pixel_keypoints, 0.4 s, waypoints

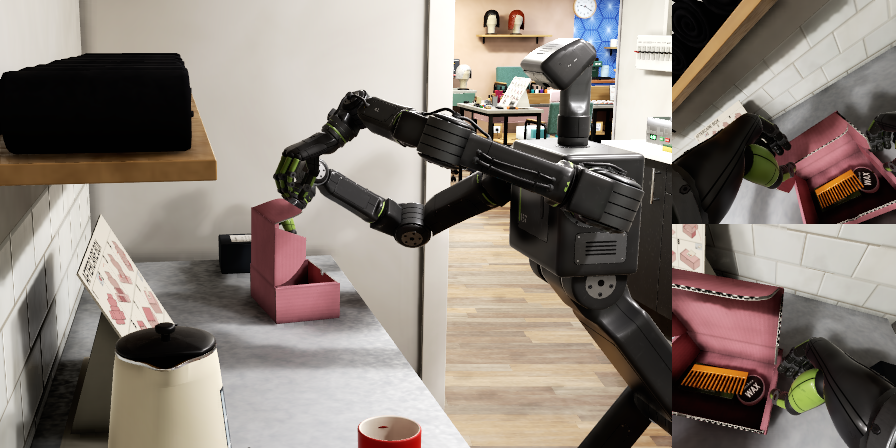R -130 71 2092, 14 95 -27, -98 10 -16, 26, tips 16 26 125, 21 67 126, 4 68 126, -12 68 121, -28 70 109. L -87 -65 1933, -19 97 14, 93 13 35, 19, tips 15 -30 124, 21 -64 126, 4 -64 125, -12 -64 122, -28 -66 110. Base. Camera 576, 0 -98 -20

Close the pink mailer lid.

R436477500451552500434555501t491501499i500500499m500500500r500500500 L454369496453456496433451495t500501500i500501500m500500500r500499500l500500500 B500500500
